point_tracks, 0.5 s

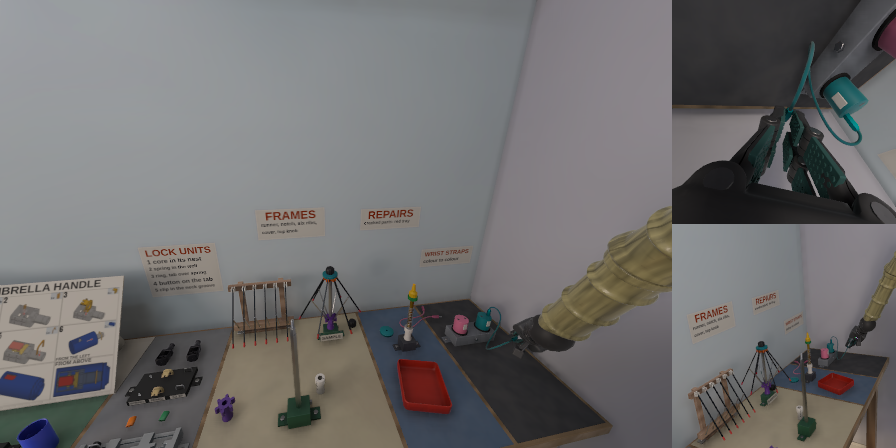R 616 376 775, 33 45 83, -37 -75 55, 10. Base. Camera 707, 0 -94 -33
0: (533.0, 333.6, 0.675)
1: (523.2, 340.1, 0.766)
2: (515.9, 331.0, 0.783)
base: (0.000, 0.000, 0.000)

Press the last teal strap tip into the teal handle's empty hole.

0: (531.2, 327.2, 0.674)
1: (519.9, 333.7, 0.768)
2: (517.4, 327.0, 0.778)
